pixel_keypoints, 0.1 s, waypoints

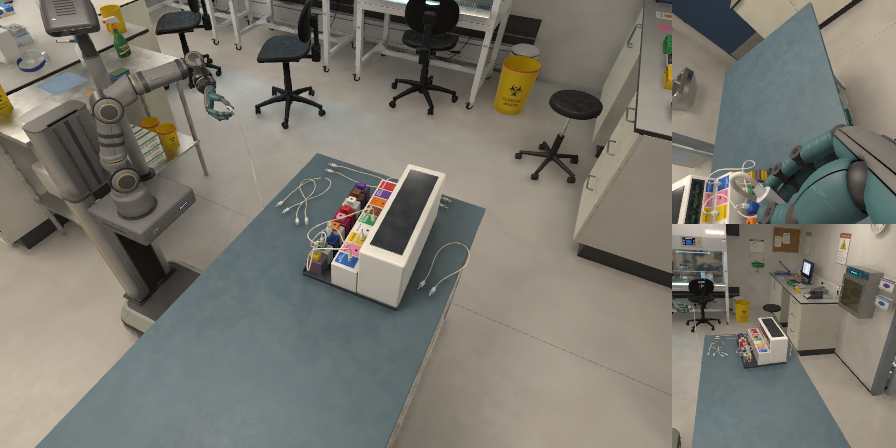R -347 -367 1313, 91 39 -16, -40 92 -2, 8, tips 12 28 105, 20 49 105, 6 49 105. Base. Camera 1977, -1 -69 -72

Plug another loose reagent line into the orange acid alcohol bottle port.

R368331554392367564387372566t502518494i498492497m499493497 B500499500
